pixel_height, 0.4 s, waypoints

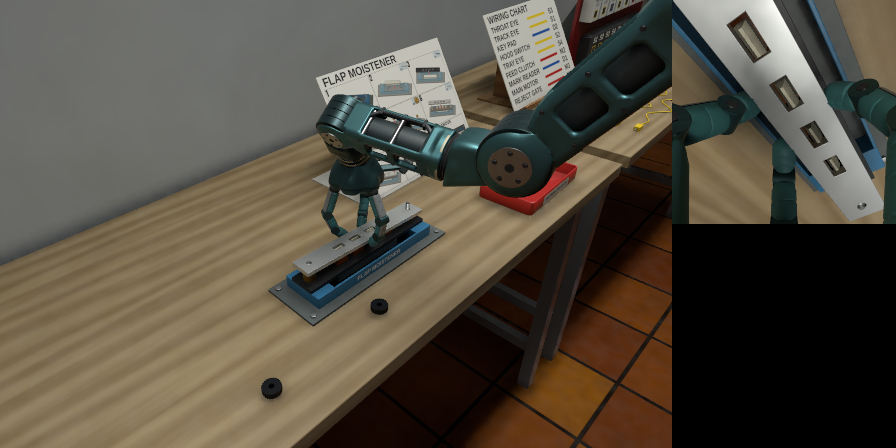R 15 524 742, -1 100 -9, -31 -9 -95, 45, tips 0 -27 151, 35 20 152, -22 13 150. Base. Camera 590, -3 56 83, 100 5 0

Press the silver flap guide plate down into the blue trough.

R356231062503500497486t500506498i484490495m508496496 B500500500
